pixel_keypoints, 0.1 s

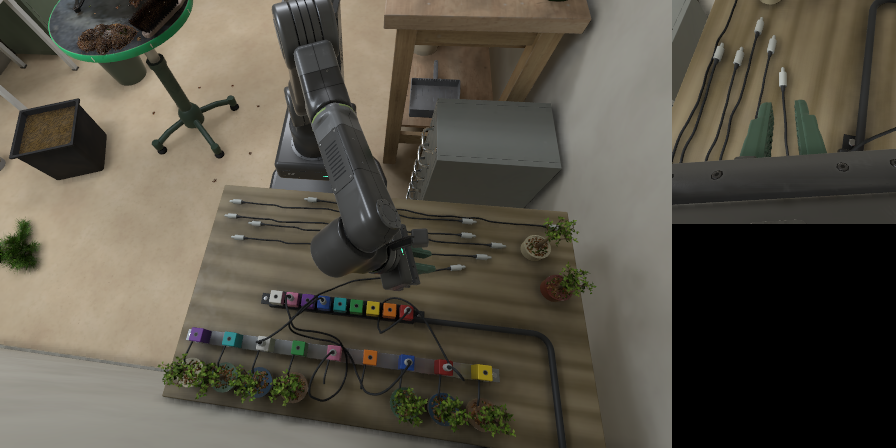R 174 73 654, 74 17 65, 15 90 -41, 19. Base. Camera 740, -7 -41 -91

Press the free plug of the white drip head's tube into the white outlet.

R553544516590541513595569512 B500500500
